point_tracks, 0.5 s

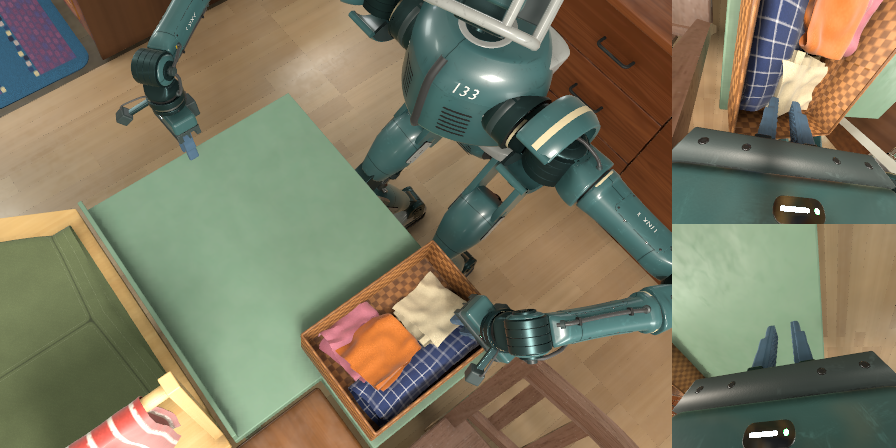R -295 -150 1303, 12 59 80, -59 -61 53, 20. L 225 179 1160, -28 8 96, -64 -76 -12, 17. Base. Camera 1212, 4 -42 -91
0: (168.7, 104.0, 1.207)
1: (192.6, 153.5, 1.292)
2: (183.2, 142.7, 1.313)
10: (496.0, 328.7, 1.045)
11: (455.0, 315.9, 1.157)
12: (467.6, 331.2, 1.162)
base: (0.000, 0.000, 0.000)

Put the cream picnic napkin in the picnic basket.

0: (168.4, 103.0, 1.204)
1: (192.3, 152.7, 1.289)
2: (183.0, 141.9, 1.311)
10: (497.9, 327.2, 1.036)
11: (456.9, 315.4, 1.149)
12: (469.8, 330.9, 1.152)
